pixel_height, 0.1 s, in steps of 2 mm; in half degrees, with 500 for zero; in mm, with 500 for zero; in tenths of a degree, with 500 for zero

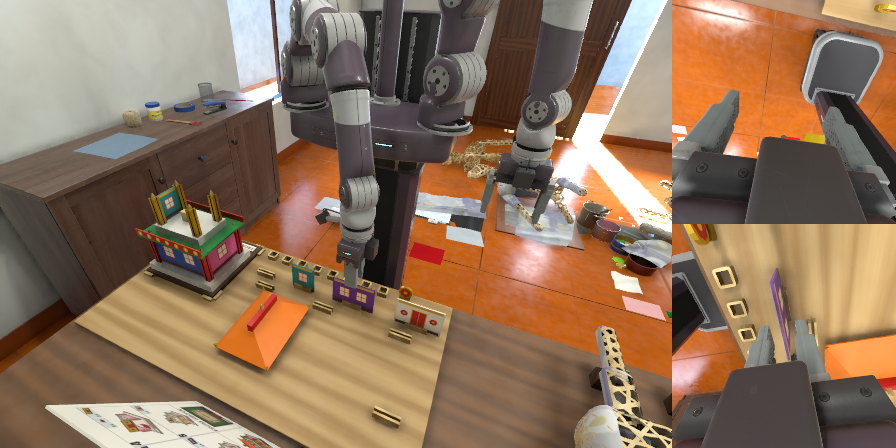R 46 542 557, 0 100 0, -42 0 -91, 26. L 388 402 623, 0 100 -1, -91 1 42, 94. Base. Camera 1384, 1 58 82, 100 -1 0

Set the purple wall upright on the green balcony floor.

R353276421499500500500 L508210491500500500500
